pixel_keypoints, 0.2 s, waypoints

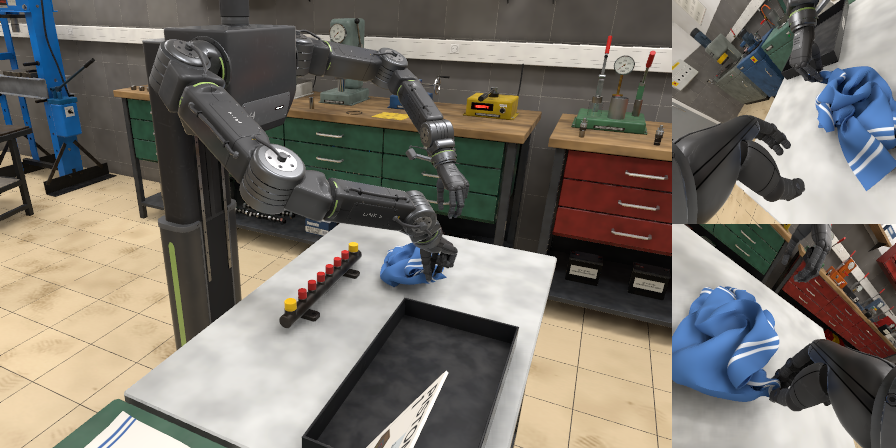R 212 111 1141, -1 92 39, 72 -27 64, 1, tips 13 29 105, 21 42 105, 6 42 106, -8 36 47, -18 35 43. L 285 -36 1324, -1 92 39, -37 -37 85, 40, tips 13 -13 104, 20 -66 105, 5 -66 105, -8 -34 55, -18 -33 50. Base. Camera 603, 1 -92 -40

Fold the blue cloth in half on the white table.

R601494478593572481598569477t502517494i498493497m498491495r500499500l500500500 L614410500602470502617485497t500500500i500499500m500499500r500500500l500500499 B500500500
